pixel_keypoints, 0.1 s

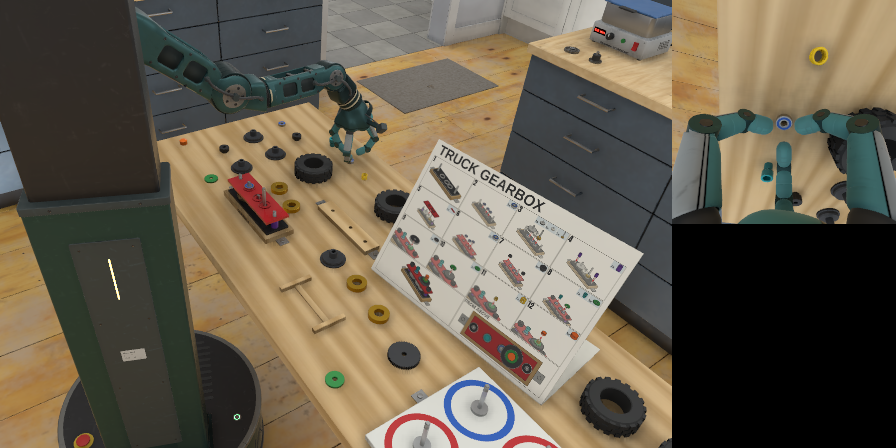R 38 -180 1531, -5 78 62, -95 15 -27, 28, tips 0 -22 137, 19 11 137, -19 11 137. Base. Camera 836, 5 -78 -63

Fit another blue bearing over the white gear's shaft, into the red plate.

R517346507520404507506407508t500500500i500500500m500500500 B500500500
